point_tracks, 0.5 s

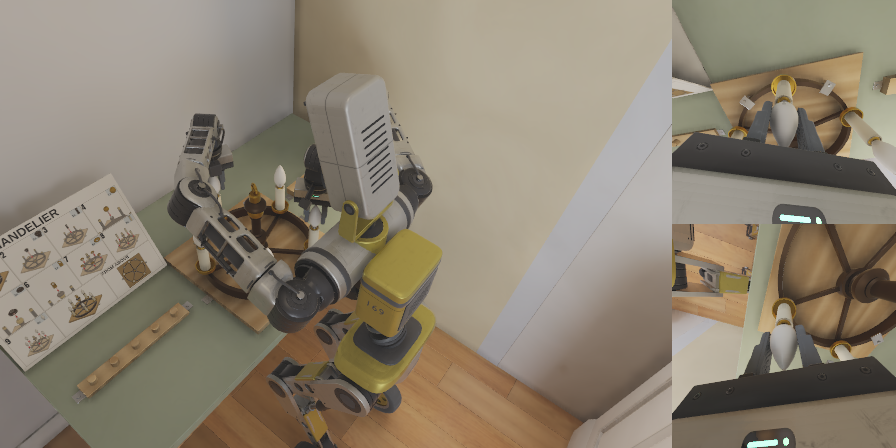R -56 -16 1310, -8 67 74, -99 -14 2, 33. L -343 -104 1362, -8 67 74, 88 -30 37, 33. Base. Camera 1147, 8 -67 -74
0: (316.4, 184.9, 1.221)
1: (323.8, 218.3, 1.309)
2: (304.5, 215.6, 1.310)
10: (208.5, 152.8, 1.274)
11: (222.3, 183.4, 1.372)
12: (204.1, 188.5, 1.353)
base: (0.000, 0.000, 0.000)

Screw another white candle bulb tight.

0: (316.8, 185.2, 1.220)
1: (315.6, 219.9, 1.303)
2: (312.8, 214.7, 1.315)
10: (208.6, 152.3, 1.274)
11: (216.2, 186.8, 1.360)
12: (210.6, 183.8, 1.366)
